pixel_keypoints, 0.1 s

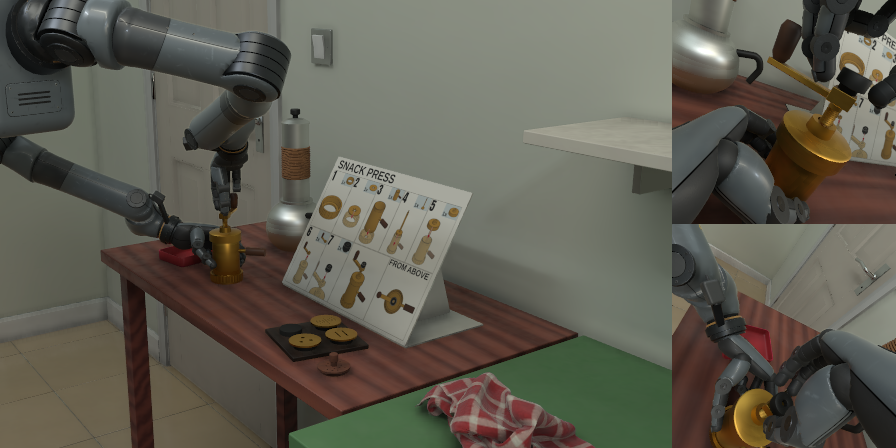R -237 -39 1849, 1 97 26, -22 -25 94, 33, tips 17 22 123, 26 71 125, 6 71 125, -13 40 66. L -236 77 1884, 54 64 -55, -79 17 -59, 49, tips 17 -13 123, 26 -79 125, 6 -80 125, -14 -43 57. Base. Camera 616, 0 -96 -27

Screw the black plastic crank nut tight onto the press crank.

R386386500392474500382466500t500500500i500500500m500500500r500501499 L364499500378556502400549498t504457487i499522496m500523494r500500500 B500500500
